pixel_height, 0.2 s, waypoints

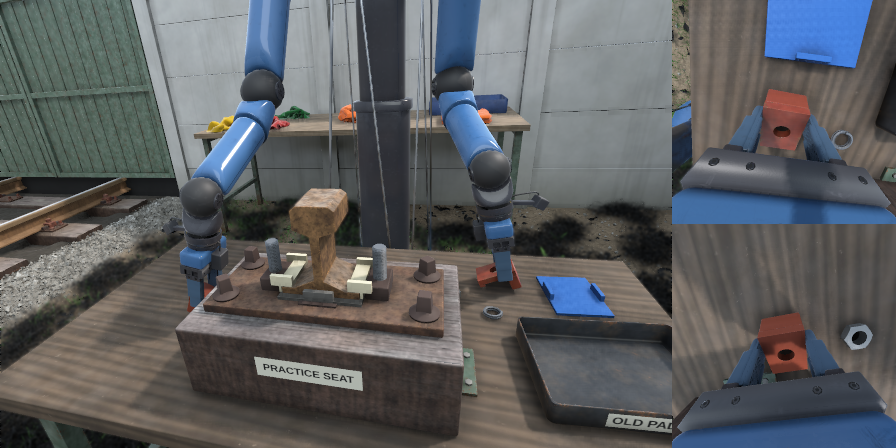R -310 439 680, -18 98 5, 26 0 97, 56. L 331 439 711, 20 98 -5, -25 0 -97, 56. Base. Camera 486, -3 40 92, 100 7 0

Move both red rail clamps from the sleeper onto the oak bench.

R206294041500499500490 L501269040500500500490 B500500500
